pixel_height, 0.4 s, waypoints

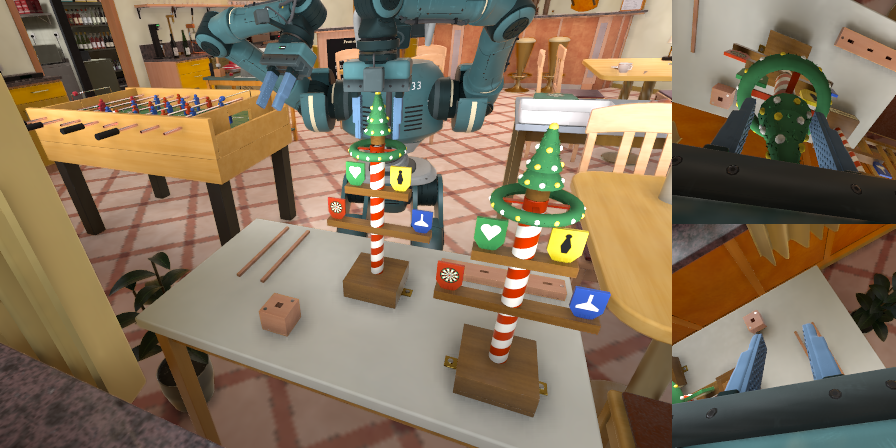R -143 144 773, -42 77 -49, -76 0 65, 40. L 67 186 665, 0 100 0, 96 0 -27, 58. Base. Camera 550, -3 49 87, 100 5 0

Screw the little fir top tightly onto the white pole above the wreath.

R269101406 L376129366500401500500 B500500500
